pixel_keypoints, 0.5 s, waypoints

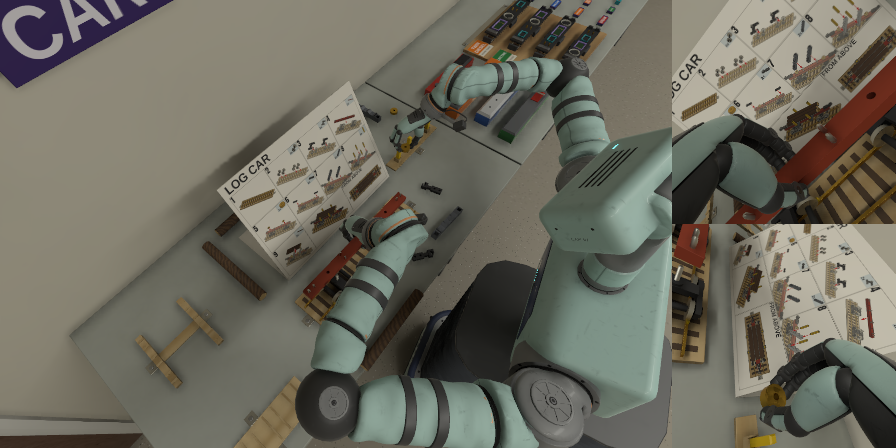R 184 -206 957, 4 49 87, -99 11 -1, 17, tips 12 24 104, 19 54 105, 5 52 104. L 49 38 812, 1 48 88, 76 57 -32, 18, tips 13 -23 104, 21 -54 105, 5 -55 105. Base. Camera 1711, -4 -49 -87

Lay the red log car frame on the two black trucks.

R586371428583420437574423435t500512497i499493498m501497499 L531484546532526543524517537t502477492i498512496m500510496 B500500500
